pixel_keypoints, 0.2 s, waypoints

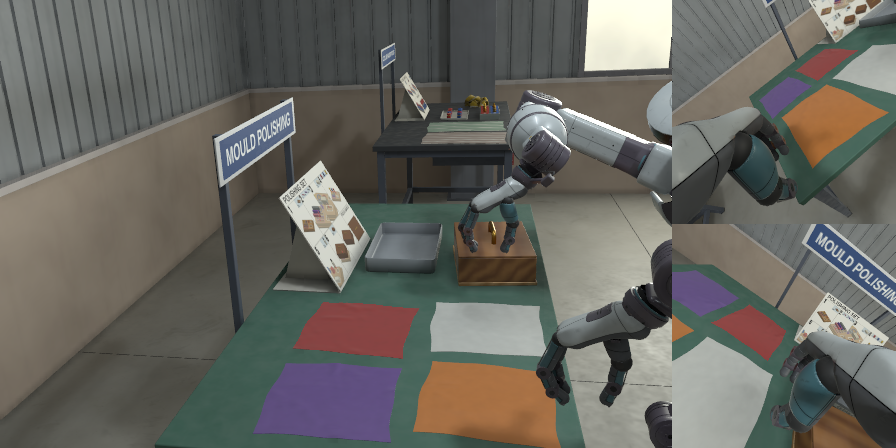R 369 50 1595, 2 95 32, -98 -4 20, 51, tips 21 22 153, 30 94 154, 5 94 154. L 390 261 1038, 6 94 33, 92 7 -37, 42, tips 21 -26 153, 30 -89 155, 5 -89 154. Base. Camera 733, -6 -95 -31

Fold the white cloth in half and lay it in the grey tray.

R654458500664530500638528500t500500500i500500500m500500500 L744642511758747512720738510t500500500i500499500m500501500 B500500500
